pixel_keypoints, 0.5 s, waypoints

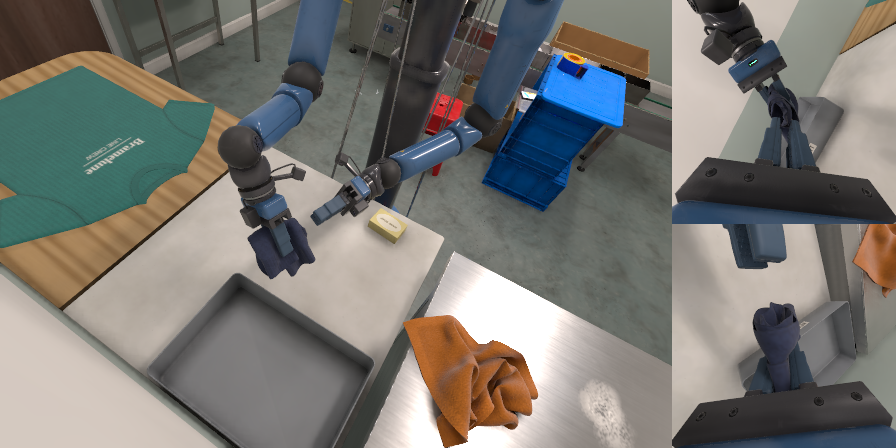R -114 47 723, 25 82 51, 66 24 -71, 18. L -37 -17 771, -74 50 -46, -32 34 88, 13. Base. Camera 800, 11 -59 -80

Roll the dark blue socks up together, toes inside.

R399448518410522506413531509 L525453478483492480501499462 B500500500
